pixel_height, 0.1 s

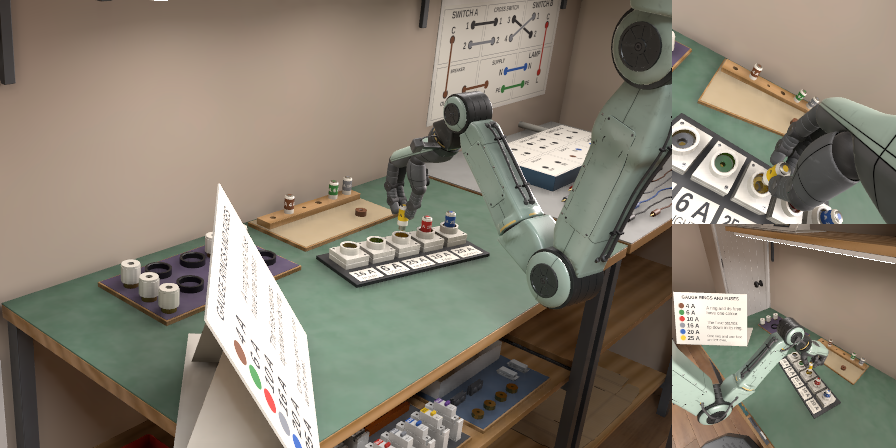R 188 618 1605, 0 100 0, -52 0 86, 12, tips 19 40 148, 31 71 150, 8 71 150, -13 52 68. Base. Camera 723, 3 38 92, 100 -8 0

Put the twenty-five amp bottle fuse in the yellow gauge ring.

R404210098500500500488t502513497i498492497m500494498r500500500 B500500500
